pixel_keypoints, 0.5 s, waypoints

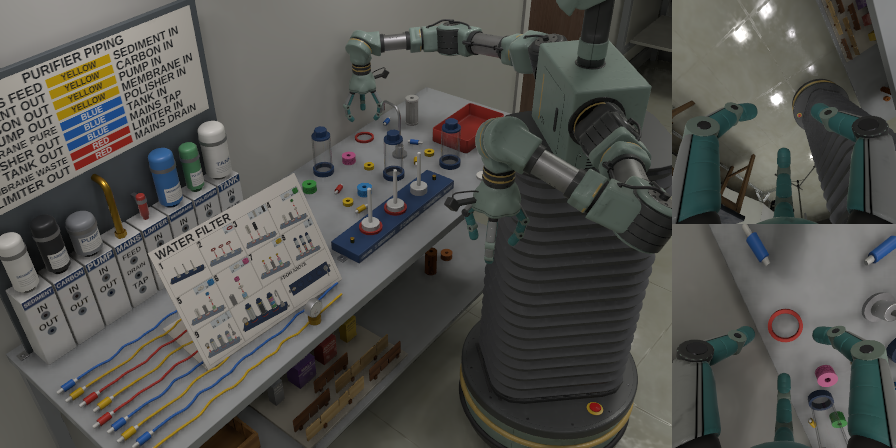R 91 -364 2326, 6 79 61, 1 61 -79, 74, tips 0 -45 147, 38 22 146, -39 22 147. L 309 38 1398, 6 79 61, -69 -41 60, 69, tips 0 43 147, 37 -21 147, -37 -21 147. Base. Camera 2017, -6 -79 -60

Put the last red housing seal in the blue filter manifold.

R526297509527336510527359507t500499500i502501500m498501500 L659453500635512501673543499t500500500i500500500m500500500 B500500500
